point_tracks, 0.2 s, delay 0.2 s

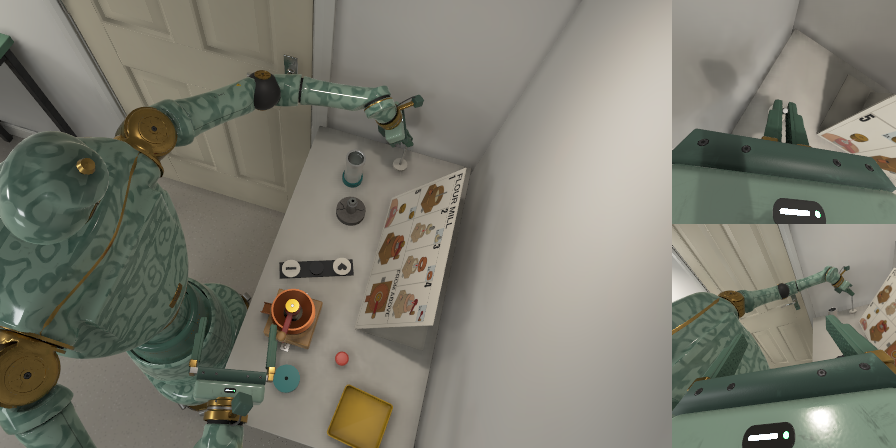R -171 184 814, 4 -88 47, 97 15 20, 110. L 210 -241 1343, 50 32 80, 4 92 -40, 7. Base. Camera 1260, 6 -41 -91
0: (227.2, 400.3, 0.757)
1: (199.5, 323.8, 0.801)
2: (274.3, 331.6, 0.827)
10: (390.6, 118.9, 1.247)
11: (408.0, 143.7, 1.338)
12: (407.0, 135.8, 1.348)
base: (0.000, 0.000, 0.000)

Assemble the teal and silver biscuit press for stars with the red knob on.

0: (226.9, 400.4, 0.757)
1: (199.2, 323.9, 0.801)
2: (274.0, 331.7, 0.826)
10: (391.5, 95.0, 1.169)
11: (408.5, 125.4, 1.257)
12: (408.9, 119.3, 1.266)
